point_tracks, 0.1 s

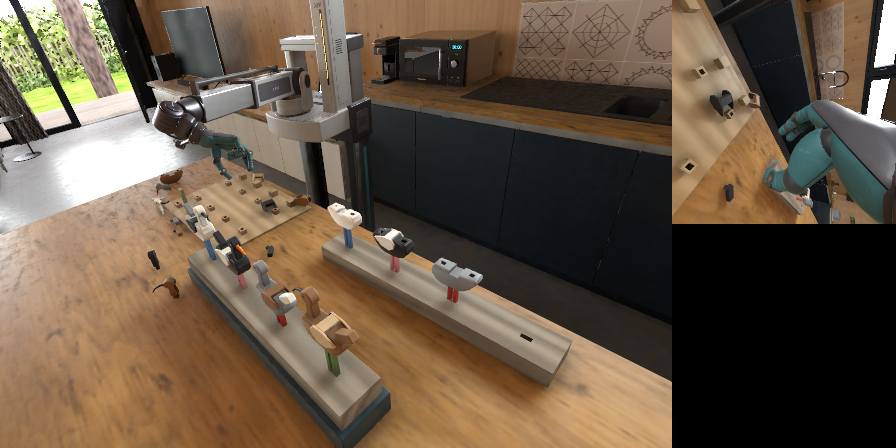R -283 -156 1073, 47 88 5, 75 -43 50, 53, tips 15 13 122, 23 81 123, 6 81 123, -8 32 78, -18 32 70. Base. Camera 1541, -11 -83 -54
0: (218.3, 132.8, 1.067)
1: (226.9, 174.0, 1.055)
2: (248.9, 165.2, 1.091)
3: (0.015, 0.013, 0.122)
4: (0.023, 0.081, 0.123)
5: (0.006, 0.081, 0.123)
6: (-0.008, 0.032, 0.078)
7: (-0.018, 0.032, 0.070)
base: (0.000, 0.000, 0.000)

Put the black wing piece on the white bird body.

0: (224.8, 136.0, 1.085)
1: (232.1, 177.5, 1.080)
2: (253.8, 168.8, 1.115)
3: (0.015, 0.014, 0.122)
6: (-0.008, 0.031, 0.077)
7: (-0.018, 0.033, 0.071)
